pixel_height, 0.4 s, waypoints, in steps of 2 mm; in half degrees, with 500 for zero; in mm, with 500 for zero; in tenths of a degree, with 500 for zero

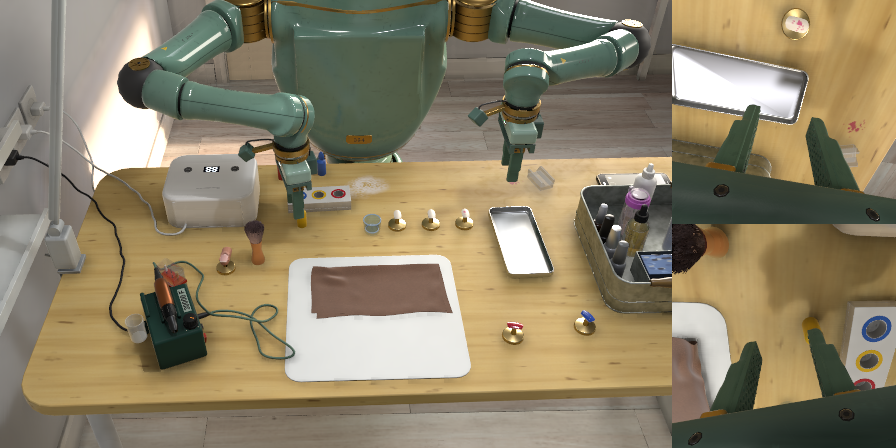R -98 920 1121, 0 100 0, -27 0 96, 42. L 324 859 1151, 0 100 1, -2 -1 100, 42. Base. Camera 1753, -1 66 76, 100 2 0

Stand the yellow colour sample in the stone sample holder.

R301209398500500500500 L509167447 B500500500
